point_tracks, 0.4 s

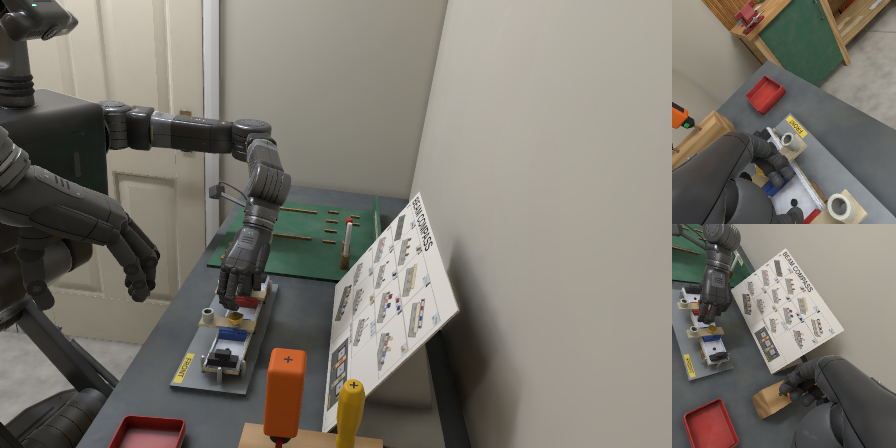R -249 65 458, -11 90 43, 84 -15 52, 64, tips 14 7 124, 21 86 126, 4 87 125, -13 87 122, -27 89 109. L -190 139 867, -11 90 43, 23 -39 89, 29, tips 16 -27 123, 24 -71 125, 6 -71 125, -10 -40 66, -21 -39 60. Base. Camera 593, 11 -90 -43
0: (73.3, 175.5, 0.407)
1: (40.9, 296.4, 0.436)
2: (134.3, 277.9, 0.480)
3: (0.014, 0.007, 0.124)
4: (0.021, 0.086, 0.126)
5: (0.004, 0.087, 0.125)
6: (-0.013, 0.087, 0.122)
7: (-0.027, 0.089, 0.109)
10: (237.3, 240.2, 0.815)
11: (241.2, 288.5, 0.888)
12: (230.4, 302.3, 0.845)
13: (0.016, -0.027, 0.123)
14: (0.024, -0.071, 0.125)
15: (0.006, -0.071, 0.125)
16: (-0.010, -0.040, 0.066)
17: (-0.021, -0.039, 0.060)
base: (0.000, 0.000, 0.000)

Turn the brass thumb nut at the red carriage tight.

0: (73.9, 175.1, 0.407)
1: (41.6, 295.9, 0.437)
2: (134.7, 277.6, 0.480)
3: (0.015, 0.007, 0.124)
6: (-0.013, 0.087, 0.121)
10: (234.9, 238.0, 0.825)
11: (240.1, 284.3, 0.904)
12: (226.8, 301.1, 0.849)
13: (0.018, -0.015, 0.125)
14: (0.024, -0.071, 0.126)
15: (0.007, -0.071, 0.126)
16: (-0.010, -0.040, 0.065)
17: (-0.022, -0.039, 0.059)
